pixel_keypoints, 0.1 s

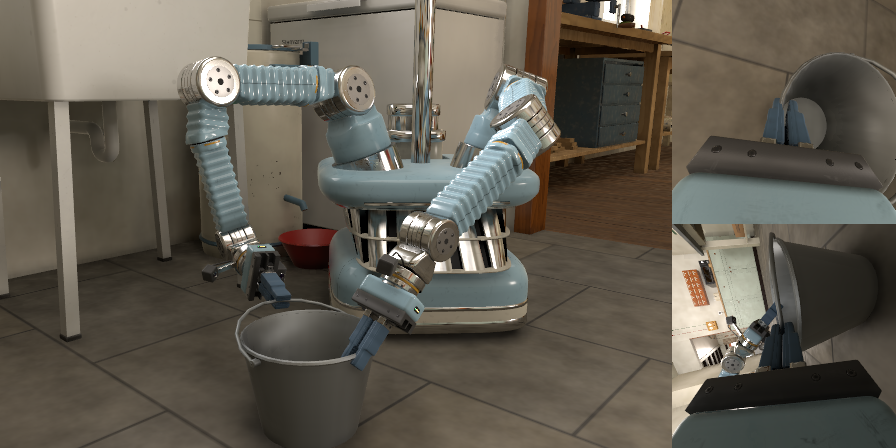R -98 133 1098, 47 43 -77, -20 90 38, 6. L 29 202 935, -53 82 -21, -73 -31 61, 8. Camera 548, 0 -98 -21

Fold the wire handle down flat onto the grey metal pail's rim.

R417598513442631512443646509 L558597500512692499524702502
